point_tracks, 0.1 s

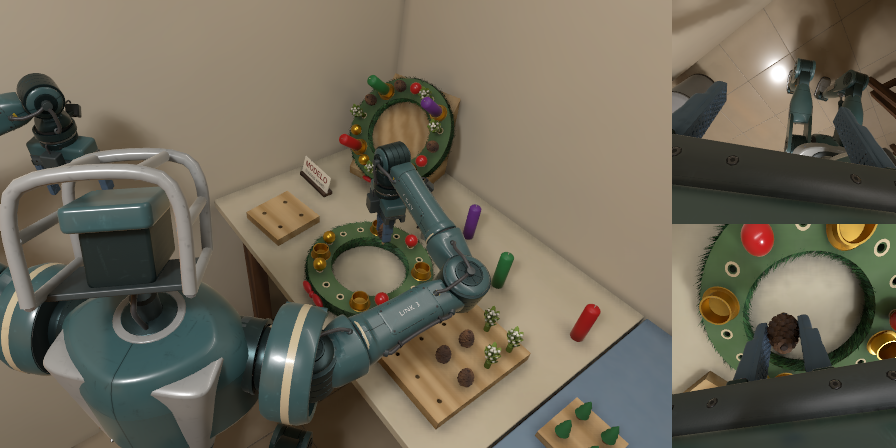R 113 18 1167, -2 74 67, 25 65 -71, 29. L -501 -64 977, -2 73 68, 98 14 -12, 110. Base. Camera 1716, 2 -73 -68
0: (387.5, 190.7, 1.086)
1: (379.6, 223.9, 1.184)
2: (386.3, 237.6, 1.149)
10: (58.9, 139.2, 0.895)
11: (111.4, 195.1, 0.969)
12: (50.7, 186.2, 0.985)
base: (0.000, 0.000, 0.000)

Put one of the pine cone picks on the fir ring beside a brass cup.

0: (374.3, 178.6, 1.118)
1: (367.9, 212.0, 1.215)
2: (373.6, 224.3, 1.183)
10: (58.8, 139.1, 0.895)
11: (111.3, 195.0, 0.969)
12: (50.7, 186.1, 0.985)
